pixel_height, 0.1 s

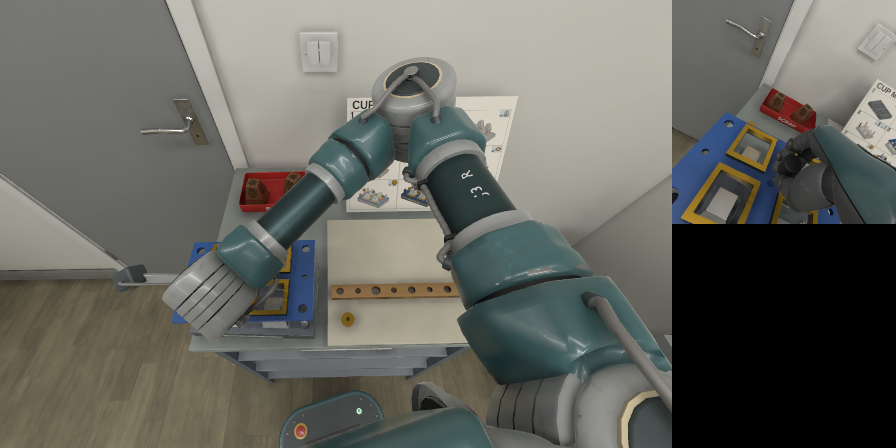R -176 476 223, -17 99 4, 3 -4 100, 0, tips 15 46 121, 26 60 124, 5 47 120, -10 43 56, -22 42 51. Base. Head -16 55. Camera 649, 0 82 57, 100 0 0

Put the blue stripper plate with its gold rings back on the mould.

R240274164501501500500t510546461i492470484m499482487r500500500l501500500 B500500500
